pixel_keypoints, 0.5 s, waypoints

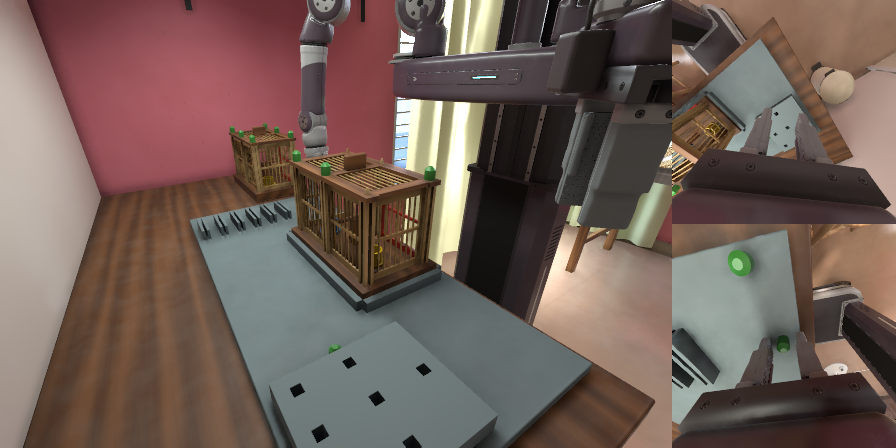R -40 -74 918, 11 95 29, 86 -24 44, 34. L 200 -19 240, 2 91 42, -25 42 -87, 34. Base. Camera 1137, -3 -90 -43

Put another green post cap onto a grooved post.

R481401499483462508489461491 L816191501 B500500500
